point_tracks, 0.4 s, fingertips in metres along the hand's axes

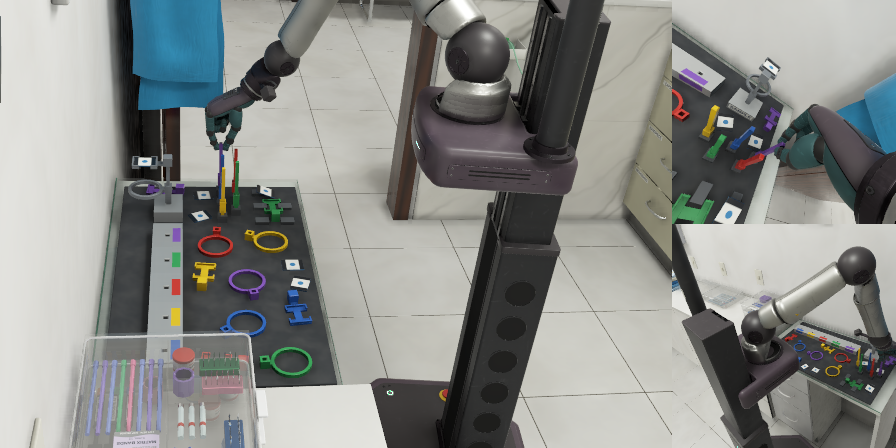R -252 -174 1872, -14 84 53, -99 -6 -15, 0, tips 15 38 124, 16 56 125, 6 44 66, -10 41 59, -21 40 53. Base. Camera 1812, 9 -84 -54
0: (224.0, 93.6, 1.808)
1: (225.0, 144.0, 1.873)
2: (215.8, 143.3, 1.870)
3 thumb: (0.015, 0.038, 0.124)
4 index: (0.016, 0.056, 0.125)
5 middle: (0.006, 0.044, 0.066)
6 ring: (-0.010, 0.041, 0.059)
7 little: (-0.021, 0.040, 0.053)
base: (0.000, 0.000, 0.000)

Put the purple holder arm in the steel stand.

0: (218.6, 83.5, 1.767)
1: (219.9, 135.4, 1.832)
2: (210.4, 134.7, 1.829)
3 thumb: (0.016, 0.045, 0.122)
4 index: (0.017, 0.050, 0.123)
5 middle: (0.006, 0.044, 0.064)
6 ring: (-0.011, 0.042, 0.058)
7 little: (-0.021, 0.041, 0.052)
